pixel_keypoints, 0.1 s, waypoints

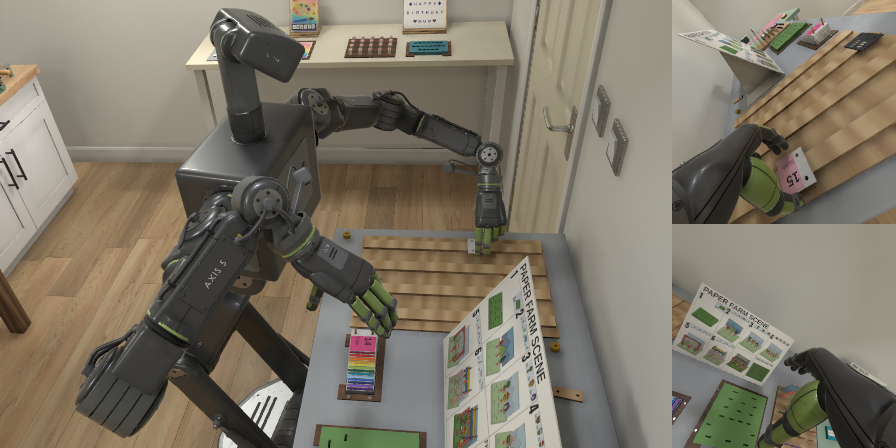R 21 127 876, 7 78 63, 95 13 -27, 96, tips 15 -12 123, 21 106 124, 4 106 125, -13 107 122, -28 104 102. L 375 45 1554, 7 78 62, 12 -62 77, 65, tips 15 -7 124, 24 -87 126, 6 -87 125, -10 -40 66, -21 -39 60. Base. Camera 1069, -7 -78 -63

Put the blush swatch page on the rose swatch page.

R508536500 L646474504641515502644543506t499500500i500500500m500500500r500500500l500500500 B500500500
